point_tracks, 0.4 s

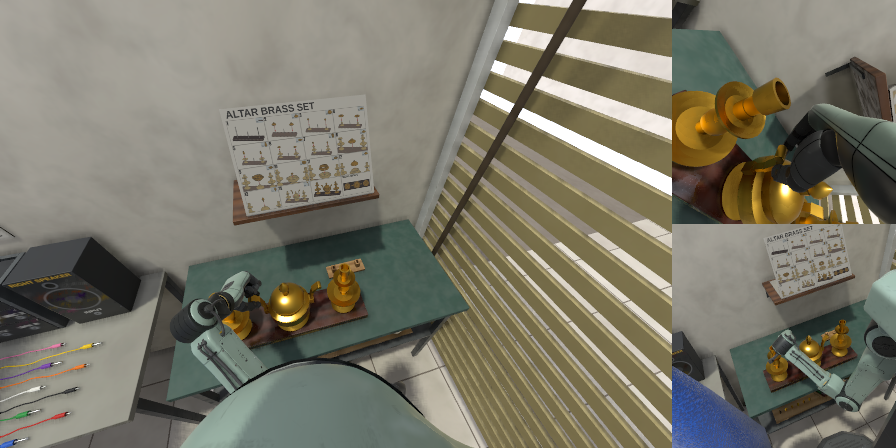R -256 239 762, 41 50 76, -26 -74 62, 6, tips 20 38 148, 21 74 150, 8 54 76, -13 52 68. Base. Head -12 46. Camera 936, 0 -69 -72
0: (226.7, 286.3, 0.671)
1: (255.1, 301.4, 0.754)
2: (254.7, 293.7, 0.770)
3: (0.020, 0.038, 0.148)
4: (0.021, 0.074, 0.150)
5: (0.008, 0.054, 0.076)
6: (-0.013, 0.052, 0.068)
base: (0.000, 0.000, 0.000)
head: (-0.215, 0.810)

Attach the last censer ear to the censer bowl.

0: (227.5, 288.2, 0.677)
1: (255.6, 302.0, 0.762)
2: (255.3, 296.2, 0.774)
3: (0.021, 0.051, 0.144)
4: (0.023, 0.061, 0.146)
6: (-0.013, 0.051, 0.068)
